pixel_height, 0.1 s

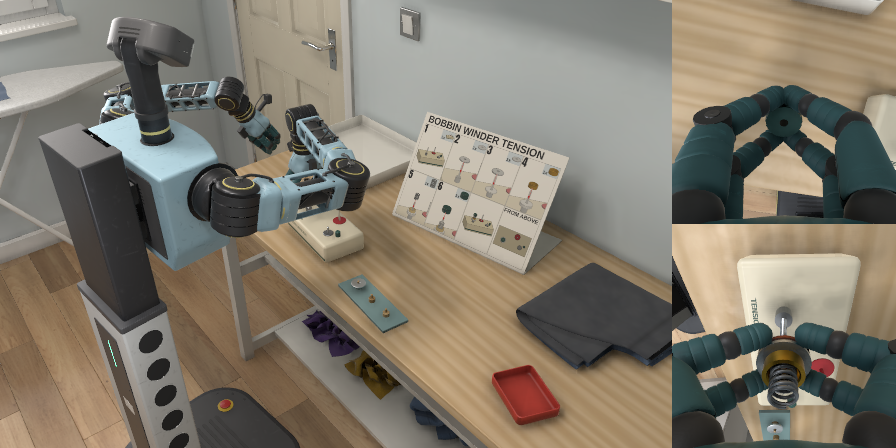R -119 918 1511, 0 100 0, 87 0 49, 13, tips 19 -15 109, 19 15 109, -19 15 108, -19 -15 109. L -227 855 1688, 38 86 34, 71 -3 -70, 0, tips 19 6 131, 19 -6 131, -19 -6 131, -19 5 131. Base. Camera 1032, -3 56 83, 100 5 0

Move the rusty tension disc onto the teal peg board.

R307193115500500500487t500502499i500497499m500497498r500502499 L270144177t500492497i500513494m500513494r500488494 B500500500
